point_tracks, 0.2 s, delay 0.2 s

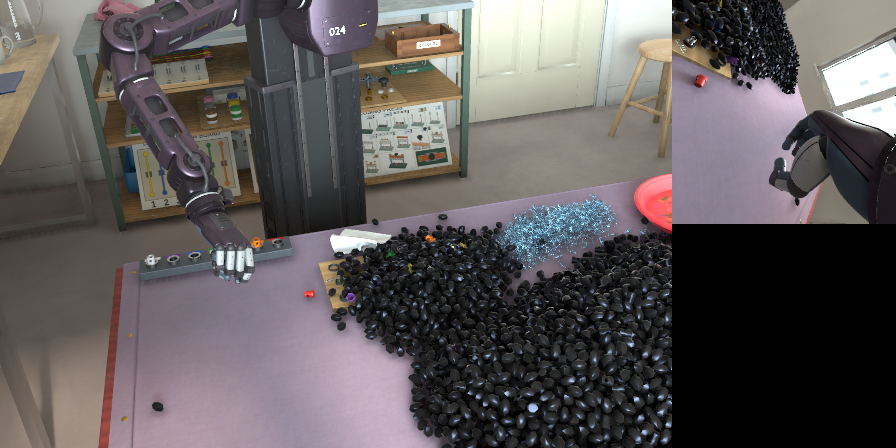R -169 97 1170, -4 99 14, 76 12 -63, 6, tips 15 26 90, 15 52 92, 5 36 62, -8 34 56, -18 33 50. Base. Camera 733, -7 -87 -49
0: (232.4, 209.4, 1.153)
1: (225.5, 281.3, 1.178)
2: (236.1, 284.1, 1.162)
3: (0.015, 0.026, 0.090)
4: (0.015, 0.052, 0.092)
5: (0.005, 0.036, 0.062)
6: (-0.008, 0.034, 0.056)
7: (-0.018, 0.033, 0.050)
base: (0.000, 0.000, 0.000)

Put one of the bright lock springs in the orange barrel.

0: (251.2, 218.7, 1.109)
1: (248.2, 287.7, 1.156)
2: (255.7, 293.2, 1.136)
4: (0.015, 0.052, 0.091)
5: (0.005, 0.036, 0.063)
